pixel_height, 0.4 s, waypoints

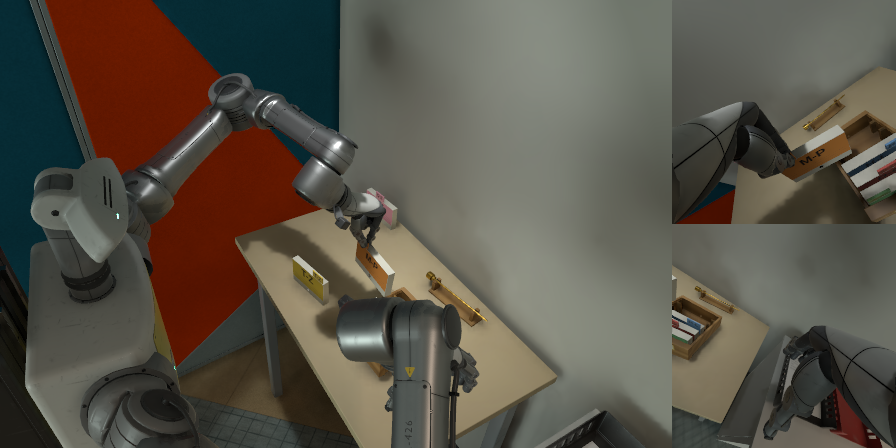R 142 706 469, 0 100 0, 92 0 39, 104, tips 9 -10 133, 25 112 135, 7 113 135, -11 113 131. L 75 766 887, 4 100 7, -85 7 -52, 0, tips 17 -43 134, 18 -55 136, 7 -48 68, -11 -46 60. Base. Camera 995, 0 63 78, 100 -1 0

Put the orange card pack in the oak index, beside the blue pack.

R423386289500500500500 L392262227502500498500t505466483i507533482m500501500r500500500 B500500500
